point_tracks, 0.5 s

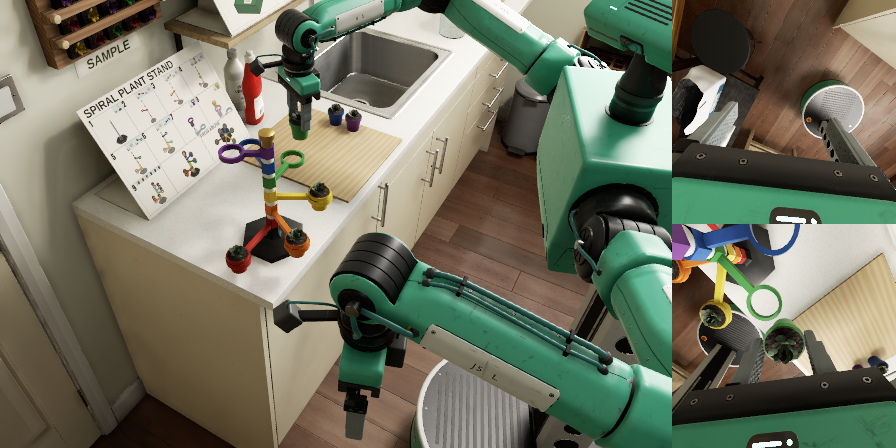R -83 -238 1294, -2 72 69, -51 -60 61, 49. L 33 205 722, -2 72 69, 18 -67 72, 110. Base. Camera 979, 3 -73 -69
0: (297.4, 69.9, 1.211)
1: (305.8, 125.6, 1.273)
2: (291.3, 110.7, 1.315)
10: (366.8, 328.4, 0.640)
11: (368.0, 342.8, 0.769)
12: (352.9, 433.5, 0.676)
base: (0.000, 0.000, 0.000)

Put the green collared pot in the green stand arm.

0: (292.5, 83.9, 1.207)
1: (300.7, 138.7, 1.270)
2: (287.2, 124.2, 1.310)
10: (366.8, 328.2, 0.640)
11: (367.9, 342.7, 0.769)
12: (352.8, 433.3, 0.676)
